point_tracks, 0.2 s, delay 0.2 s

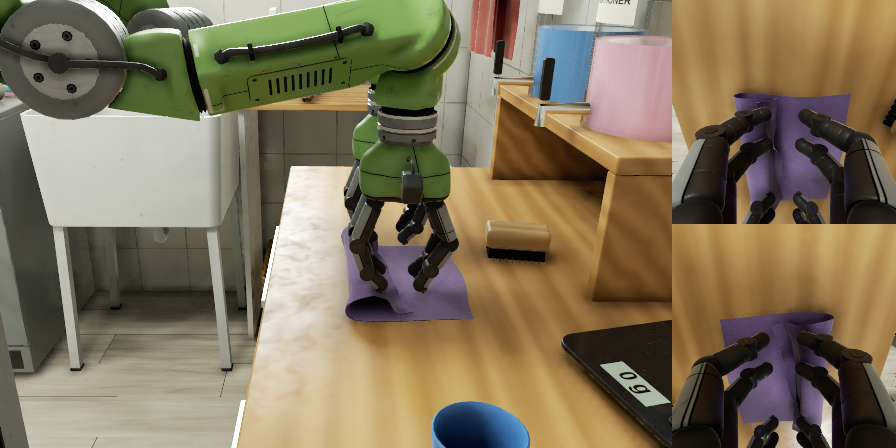R 69 53 679, -1 93 37, -100 -1 -1, 26, tips 19 -22 147, 18 20 147, -18 20 146, -18 -21 146. L 65 5 801, -1 93 37, 100 1 1, 27, tips 18 22 147, 18 -21 147, -18 -20 146, -18 21 146. Base. Camera 338, 1 -93 -37
0: (403.5, 165.9, 0.634)
1: (418.4, 271.4, 0.679)
2: (376.5, 271.0, 0.678)
3: (0.019, -0.022, 0.147)
4: (0.018, 0.020, 0.147)
5: (-0.018, 0.020, 0.146)
6: (-0.018, -0.021, 0.146)
10: (389.6, 135.8, 0.756)
11: (403.2, 226.9, 0.801)
12: (367.3, 226.5, 0.800)
13: (0.018, 0.022, 0.147)
14: (0.018, -0.021, 0.147)
15: (-0.018, -0.020, 0.146)
16: (-0.018, 0.021, 0.146)
base: (0.000, 0.000, 0.000)

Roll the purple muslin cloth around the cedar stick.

0: (426.6, 166.8, 0.635)
1: (441.4, 271.9, 0.680)
2: (397.4, 271.6, 0.679)
3: (0.018, -0.022, 0.146)
4: (0.018, 0.023, 0.147)
5: (-0.018, 0.024, 0.146)
6: (-0.018, -0.022, 0.146)
10: (410.1, 136.5, 0.757)
11: (423.2, 227.5, 0.801)
12: (386.1, 227.1, 0.801)
14: (0.018, -0.022, 0.146)
15: (-0.018, -0.023, 0.146)
16: (-0.018, 0.023, 0.146)
